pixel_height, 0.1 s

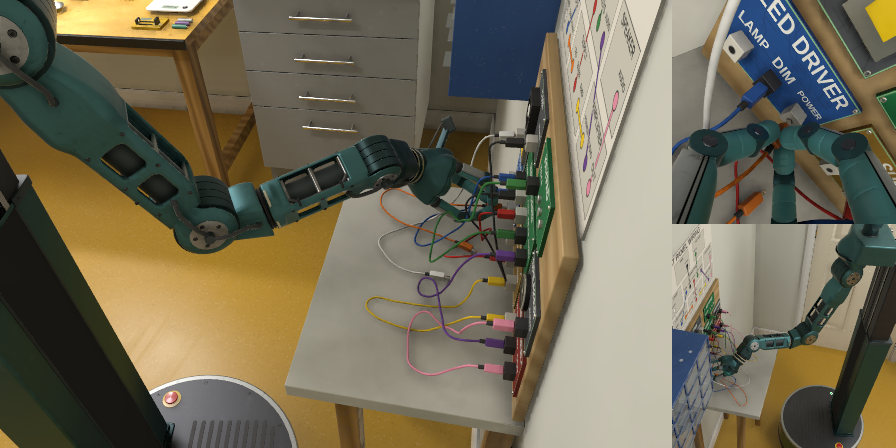R 219 667 729, 86 50 -8, 7 -27 -96, 4, tips 0 -13 153, 4 3 149, -12 7 152. Camera 746, -4 69 72, 100 6 0

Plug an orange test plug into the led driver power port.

R490201079500500500496t500507497i501500500m507496496
